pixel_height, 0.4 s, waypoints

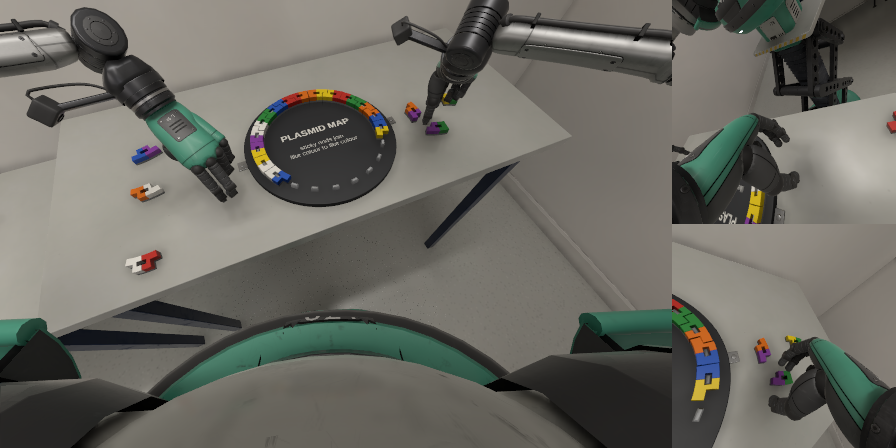R 212 366 467, -1 100 0, 41 1 91, 47, tips 15 16 124, 24 78 125, 7 77 125, -10 40 66, -21 39 60. L -225 368 262, 0 100 0, -79 0 61, 47, tips 15 -16 124, 23 -78 126, 6 -78 125, -10 -41 66, -21 -39 60. Base. Head -2 58. Camera 446, 0 90 44, 100 0 0

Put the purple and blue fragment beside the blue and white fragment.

R422097059500571499501t500500500i500500500r500500499l501500500 L198173079500421500500t500500500i500500500m500501500l500500500 B500500500
